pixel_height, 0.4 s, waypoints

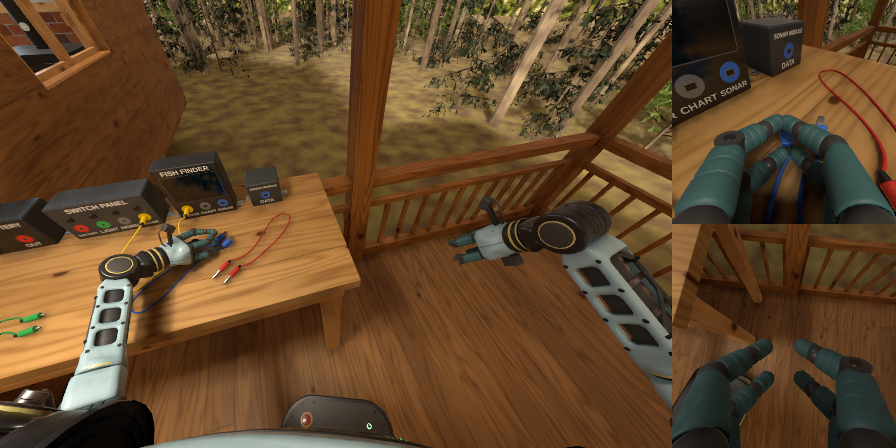R 310 447 326, -20 86 46, 92 0 40, 20, tips 19 -18 131, 19 18 131, -19 18 131, -19 -18 131. L -380 539 428, 50 39 77, 84 0 -54, 0, tips 19 3 132, 19 -7 132, -19 -3 130, -19 14 132. Base. Camera 566, 0 74 67, 100 0 0

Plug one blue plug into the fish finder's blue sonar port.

R460245119500500500501t500499501i500500500m500500500r500500500 L210233043498496502501t500471480i500542465m500537469r500456468 B500500500
